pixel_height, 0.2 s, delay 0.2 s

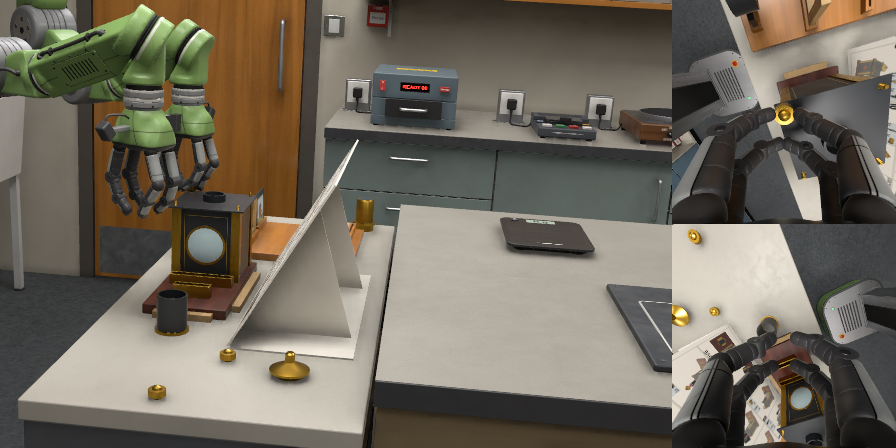R -276 343 1384, 0 100 0, -86 0 51, 14, tips 18 -15 147, 18 15 147, -18 14 146, -18 -15 147. L -256 374 1691, 0 100 0, 92 0 -39, 18, tips 19 17 146, 18 -17 146, -18 -6 142, -18 6 142. Base. Camera 543, 1 25 97, 100 -6 0

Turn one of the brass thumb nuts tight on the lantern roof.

R142205199500500500501t500500500i500500500m500500500r500500500 L181182169500570500485t500485494i500521491m500509496r500491496
